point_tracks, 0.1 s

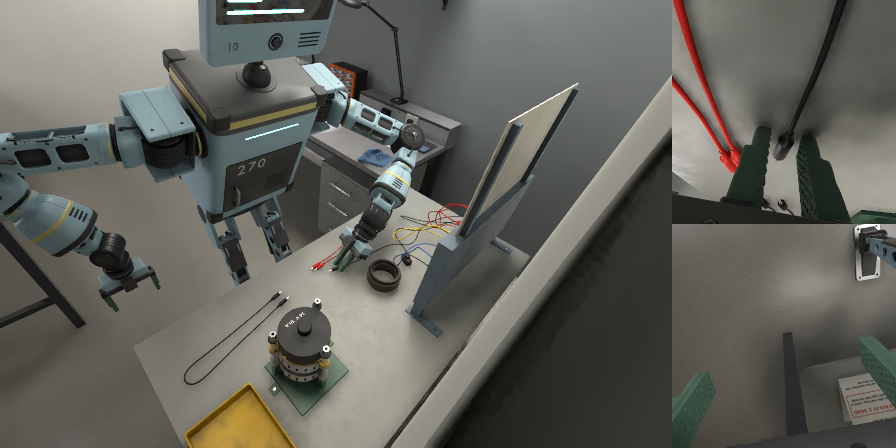R -615 222 951, -8 73 67, 72 -43 55, 110. L 11 140 1051, -55 79 29, 52 59 -62, 22. Base. Camera 1563, 9 -75 -66
0: (120.6, 270.3, 0.870)
1: (112.4, 307.0, 0.915)
2: (157.6, 283.5, 0.986)
10: (358.4, 236.9, 1.017)
11: (341.6, 268.2, 1.038)
12: (335.2, 260.0, 1.064)
base: (0.000, 0.000, 0.000)

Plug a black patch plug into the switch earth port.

10: (358.5, 236.9, 1.016)
11: (340.0, 266.1, 1.045)
12: (336.9, 262.1, 1.057)
